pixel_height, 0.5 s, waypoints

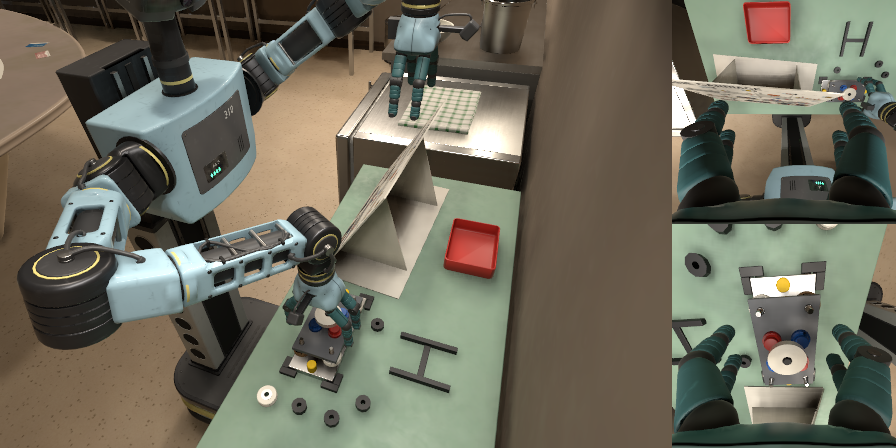R -54 647 457, 1 100 1, -91 0 41, 101, tips 19 -59 131, 19 59 131, -19 58 131, -19 -58 131. L 121 328 704, 0 100 0, -37 0 -93, 112, tips 19 66 131, 19 -66 131, -19 -66 131, -19 66 131. Base. Camera 729, -3 67 75, 100 5 0

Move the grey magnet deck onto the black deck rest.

R327312069499496500501t500500500i500501500m500500500r500501500 L412093402500500500500 B500500500
